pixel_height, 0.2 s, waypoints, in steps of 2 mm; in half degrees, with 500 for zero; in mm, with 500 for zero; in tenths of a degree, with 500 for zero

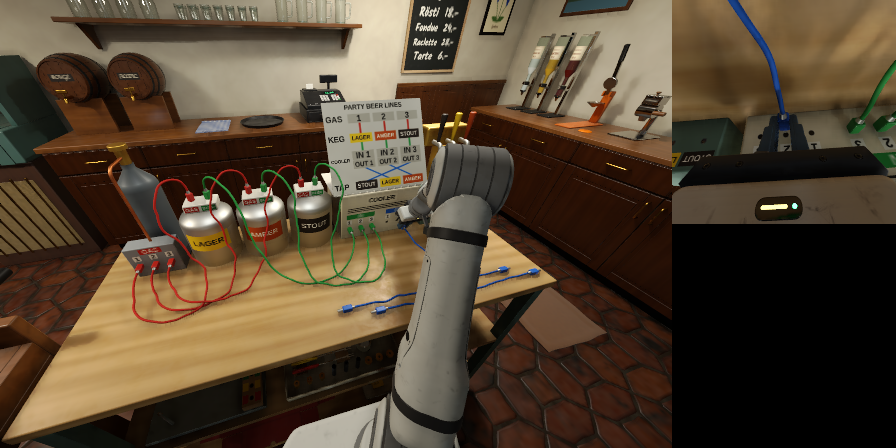R 255 539 719, -14 87 47, -96 0 -28, 15. Base. Camera 1396, 0 60 80, 100 0 0

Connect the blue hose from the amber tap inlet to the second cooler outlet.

R401223429500500500485 B500500500
